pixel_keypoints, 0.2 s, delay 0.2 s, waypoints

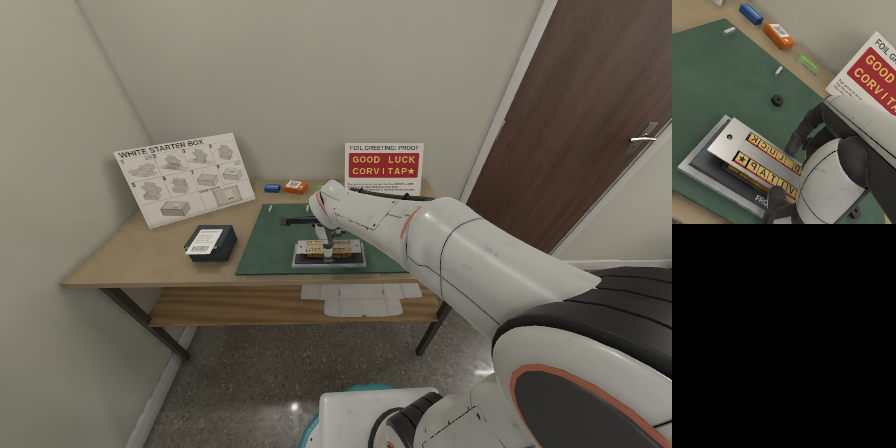R -28 74 737, 1 77 63, -3 -63 77, 31, tips 23 31 158, 23 102 158, 9 64 90, -14 60 80, -31 60 72. Base. Head -3 40. Camera 590, 0 -77 -64

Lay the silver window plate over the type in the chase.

R489489503491537511491527494t501518495i503482493m500500500r500500500l501500500 B500500500
